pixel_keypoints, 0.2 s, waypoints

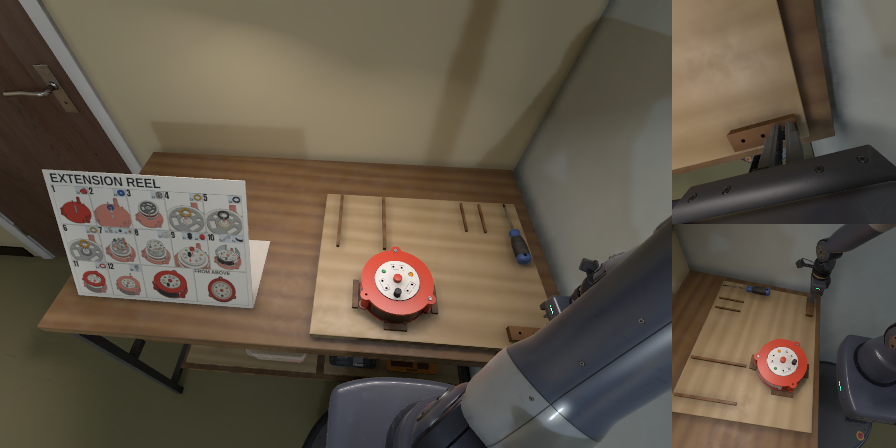R 449 225 671, 0 62 78, 100 5 -4, 8. Base. Camera 1511, 0 -62 -78

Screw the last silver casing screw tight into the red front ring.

R757616465715654470725655471 B500500500
